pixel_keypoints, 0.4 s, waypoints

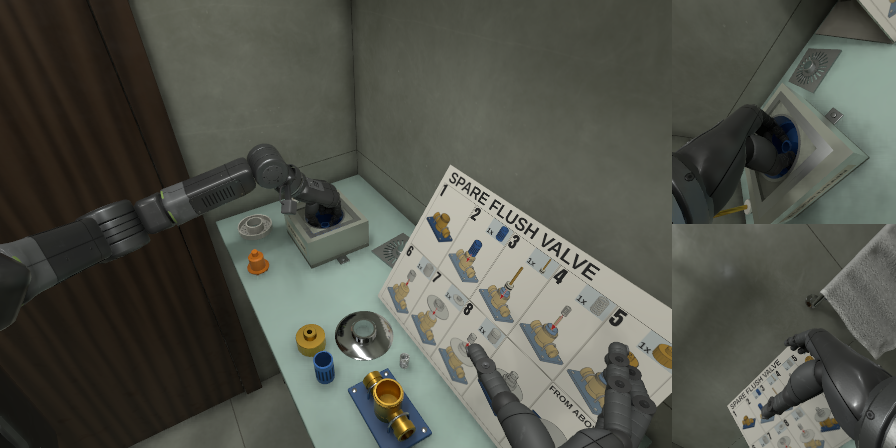R 189 121 360, 15 -61 78, 97 -5 -23, 96, tips 15 -12 123, 21 106 124, 4 106 125, -13 107 122, -28 104 102. L -26 0 944, 3 66 75, -96 23 -17, 6, tips 15 -32 124, 16 -62 125, 7 -45 62, -10 -42 56, -22 -41 51. Base. Camera 636, -7 -78 -62

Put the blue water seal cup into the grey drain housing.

R753895498640696499779701498 L485447503485503503493500502t502484495i502515495m500500500r500501501l501501501 B500500500
